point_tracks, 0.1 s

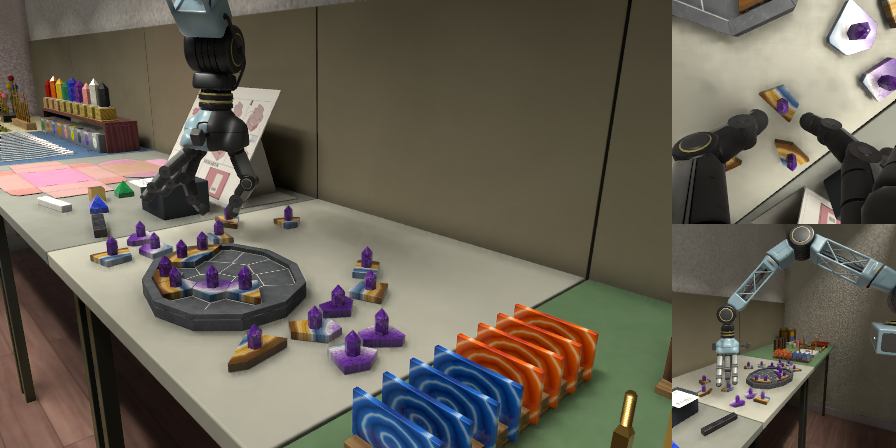R -222 -36 988, -5 96 29, -98 -10 16, 35, tips 0 -30 175, 30 124 157, 0 28 178, -30 122 159. Base. Camera 1171, 1 -96 -29
0: (215.6, 139.2, 0.953)
1: (230.5, 204.9, 0.983)
2: (202.7, 202.1, 0.992)
3: (0.000, -0.030, 0.175)
4: (0.030, 0.124, 0.157)
5: (0.000, 0.028, 0.178)
6: (-0.030, 0.122, 0.159)
base: (0.000, 0.000, 0.000)

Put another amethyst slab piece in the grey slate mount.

0: (215.3, 139.3, 0.952)
1: (230.6, 204.9, 0.983)
2: (202.6, 202.2, 0.992)
6: (-0.030, 0.125, 0.156)
